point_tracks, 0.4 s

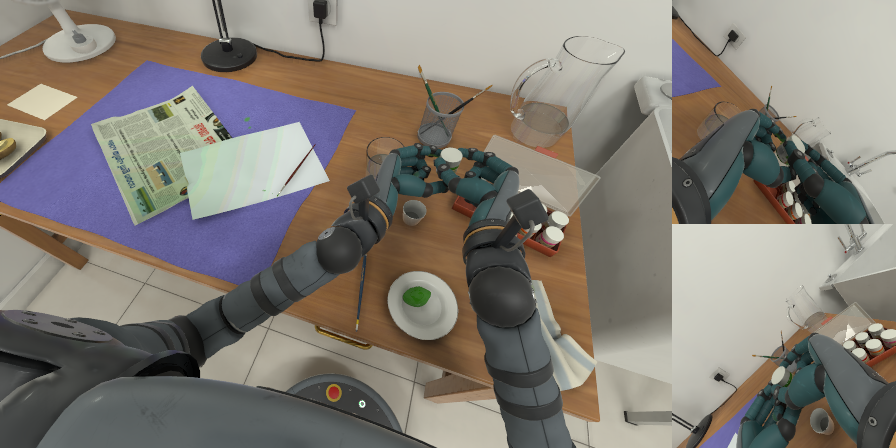R 178 -98 459, -45 -63 63, 88 -40 23, 15, tips 14 25 124, 16 66 125, 7 45 63, -10 43 56, -22 42 51. L 171 -90 478, 97 -16 16, 22 83 -52, 25, tips 15 -19 125, 15 -75 125, 6 -43 74, -10 -40 66, -22 -39 59. Camera 1280, 0 -53 -85
0: (519.1, 205.4, 0.383)
1: (443.5, 162.2, 0.454)
2: (462.1, 153.9, 0.463)
3: (0.014, 0.025, 0.124)
4: (0.016, 0.066, 0.125)
5: (0.007, 0.045, 0.063)
6: (-0.010, 0.043, 0.056)
7: (-0.022, 0.042, 0.051)
10: (370.8, 175.9, 0.458)
11: (449.6, 176.7, 0.466)
12: (438.0, 155.7, 0.489)
13: (0.015, -0.019, 0.125)
14: (0.015, -0.075, 0.125)
15: (0.006, -0.043, 0.074)
16: (-0.010, -0.040, 0.066)
17: (-0.022, -0.039, 0.059)

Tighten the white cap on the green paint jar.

0: (532.2, 197.0, 0.391)
1: (449.8, 160.6, 0.456)
2: (458.6, 154.3, 0.462)
3: (0.016, 0.041, 0.120)
4: (0.018, 0.052, 0.121)
7: (-0.021, 0.042, 0.051)
10: (370.0, 172.1, 0.462)
11: (449.0, 176.7, 0.466)
12: (439.0, 155.4, 0.490)
14: (0.015, -0.074, 0.125)
16: (-0.010, -0.040, 0.065)
17: (-0.021, -0.039, 0.059)
